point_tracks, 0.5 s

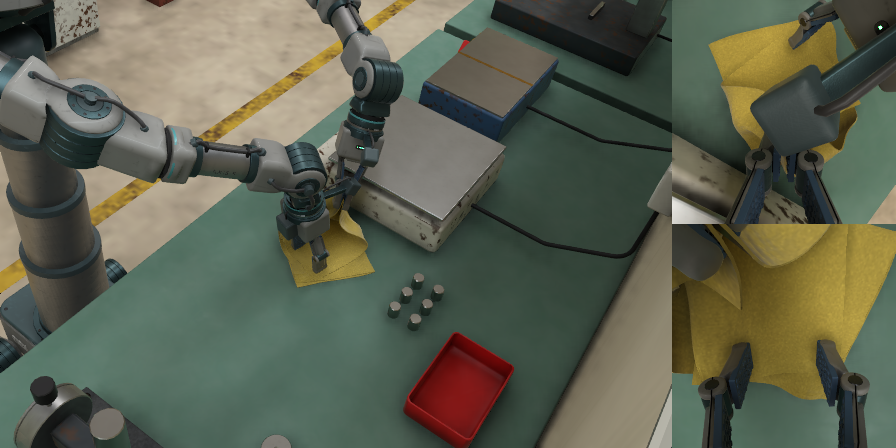R -48 51 1221, 2 60 80, 60 63 -49, 52. L 10 -43 1221, -27 87 42, -96 -20 -19, 3. Base. Camera 941, 11 -69 -72
0: (303.8, 209.6, 1.125)
1: (296.0, 238.8, 1.238)
2: (319.8, 265.3, 1.203)
10: (360.1, 135.7, 1.171)
11: (334.8, 197.2, 1.219)
12: (347.1, 199.9, 1.224)
base: (0.000, 0.000, 0.000)

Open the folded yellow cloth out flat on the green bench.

0: (303.3, 213.6, 1.132)
1: (295.8, 242.4, 1.245)
2: (319.5, 268.8, 1.209)
10: (359.9, 135.7, 1.171)
11: (335.3, 197.3, 1.219)
12: (346.2, 199.7, 1.223)
